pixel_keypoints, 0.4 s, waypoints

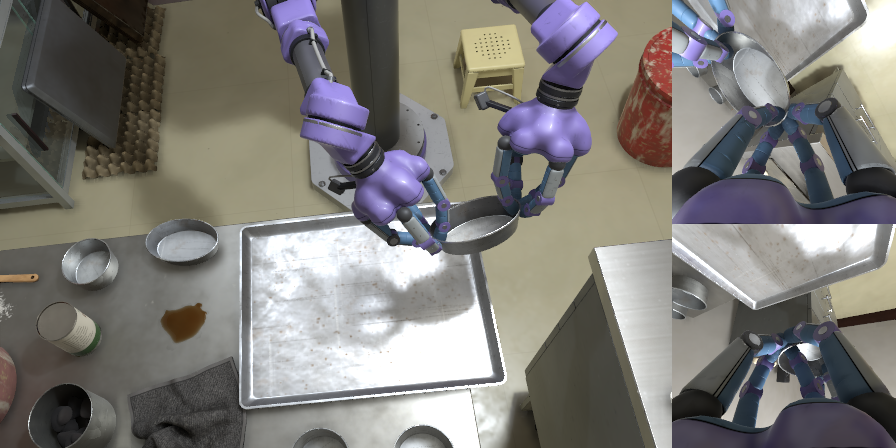R 158 24 987, 60 63 50, 79 -58 -23, 0, tips 0 -5 177, 15 -3 175, 0 9 178, -15 -2 176. L 299 -32 976, -11 82 57, -15 -58 80, 11, tips 0 17 177, 10 -1 179, -3 -13 176, -5 2 176. Camera 1094, -10 -47 -88

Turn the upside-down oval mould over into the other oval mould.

R554450500t500511492i488503492m500479486r512504493 L704371500678462498684476502t500501500i501500500m500499500r499500500
